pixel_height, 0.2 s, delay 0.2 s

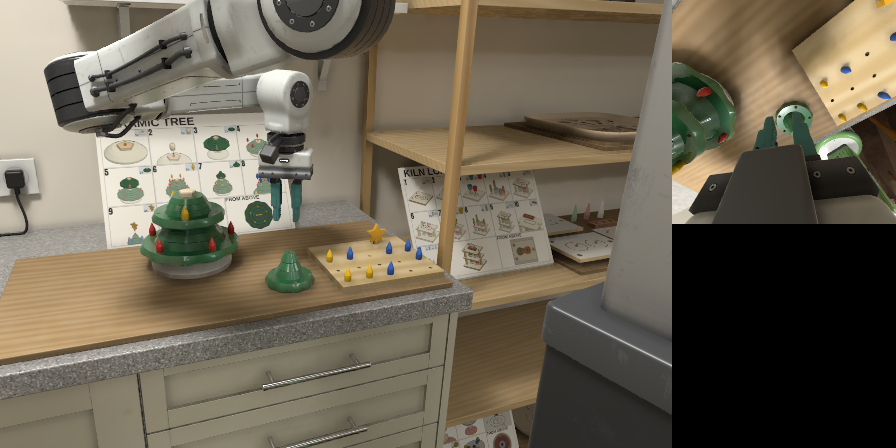R -86 320 954, 0 100 0, 100 0 -6, 25. Base. Camera 450, 1 34 94, 100 -2 0

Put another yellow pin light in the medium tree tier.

R325231088500509499500 B500500500
